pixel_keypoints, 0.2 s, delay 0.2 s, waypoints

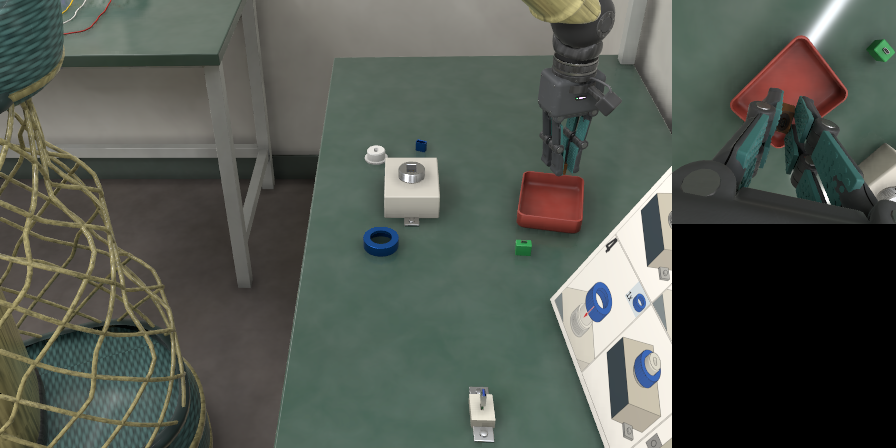R 355 -105 1220, 4 80 59, -96 19 -19, 14. Base. Camera 764, -4 -80 -60

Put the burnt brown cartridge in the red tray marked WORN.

R730306505726406504714409506 B500500500
